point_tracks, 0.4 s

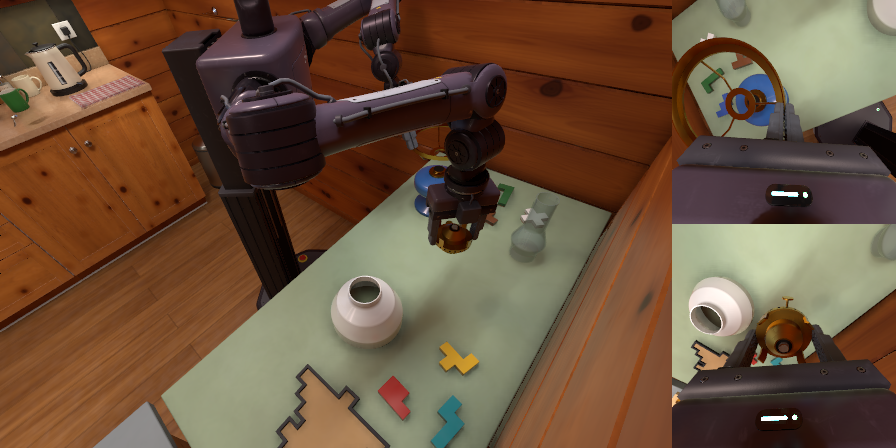R 232 22 637, 11 69 71, 99 -13 -3, 71. L 205 -215 868, 39 82 41, -91 42 2, 2. Base. Camera 1501, -11 -69 -71
0: (462.7, 187.4, 0.552)
1: (429.1, 237.3, 0.638)
2: (475.3, 231.3, 0.636)
10: (397.2, 99.4, 0.819)
11: (407.3, 144.8, 0.869)
12: (414.7, 141.4, 0.868)
base: (0.000, 0.000, 0.000)

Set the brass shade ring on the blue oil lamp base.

0: (462.7, 187.2, 0.551)
1: (431.6, 236.8, 0.638)
2: (472.9, 231.5, 0.636)
10: (396.5, 116.4, 0.846)
11: (406.5, 159.4, 0.896)
12: (413.1, 156.4, 0.896)
base: (0.000, 0.000, 0.001)
